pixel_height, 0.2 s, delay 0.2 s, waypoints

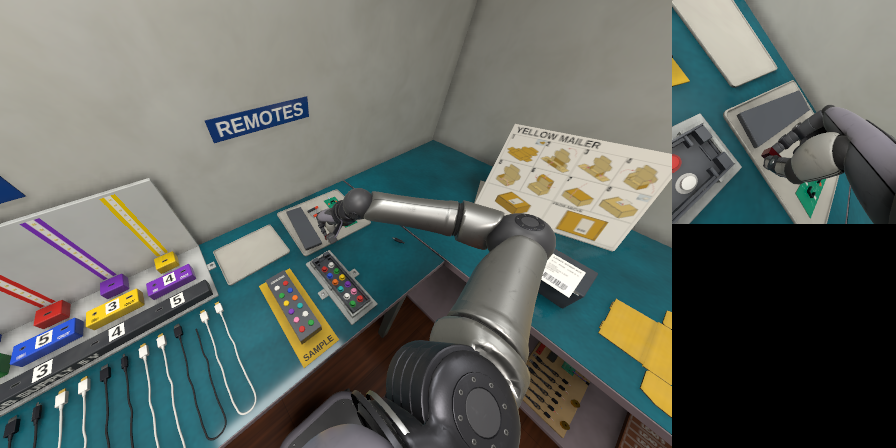R -26 512 434, 1 100 -1, -71 1 71, 0, tips 13 30 104, 14 47 105, 6 37 58, -8 35 51. Base. Head -36 47. Camera 591, 0 73 68, 100 0 0

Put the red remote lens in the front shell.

R320247068501517501501t500505499i500496499m500500500r500500500 B500500500
